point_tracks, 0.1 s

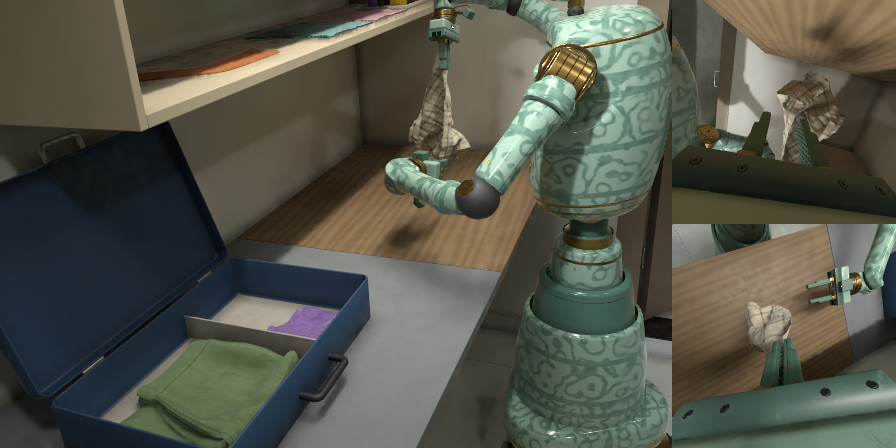R 311 -455 1878, 0 100 6, -54 5 -84, 2. L 277 -170 1800, 56 -25 79, -83 -15 54, 36. Base. Camera 748, -9 -92 -39
0: (443.6, 22.4, 1.871)
1: (444.8, 65.4, 1.887)
2: (441.6, 64.2, 1.868)
10: (415.3, 169.2, 1.705)
11: (426.1, 160.3, 1.815)
12: (444.6, 162.4, 1.786)
base: (0.000, 0.000, 0.000)

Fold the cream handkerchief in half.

0: (443.6, 22.4, 1.871)
1: (445.0, 65.5, 1.888)
2: (441.4, 64.1, 1.867)
10: (411.3, 168.3, 1.727)
11: (425.6, 159.3, 1.833)
12: (443.2, 161.7, 1.799)
